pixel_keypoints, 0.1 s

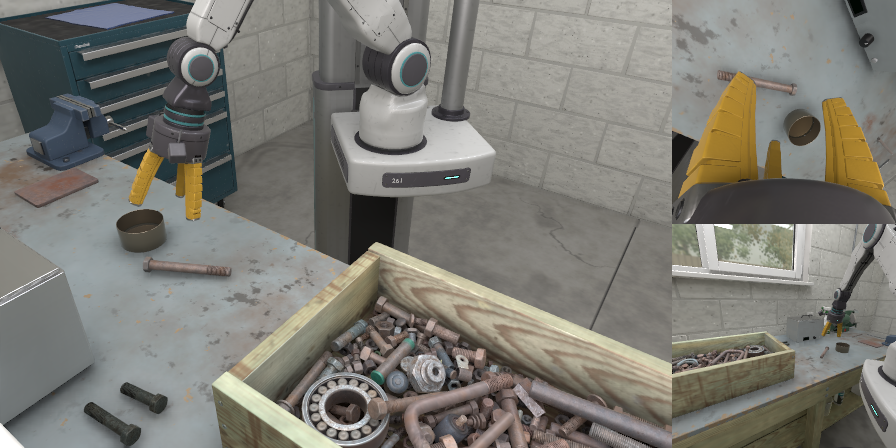R -285 -32 894, -27 88 38, -86 -4 -51, 83. Camera 576, 1 -83 -55

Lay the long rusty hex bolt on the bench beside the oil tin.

R350356495372461499300451487
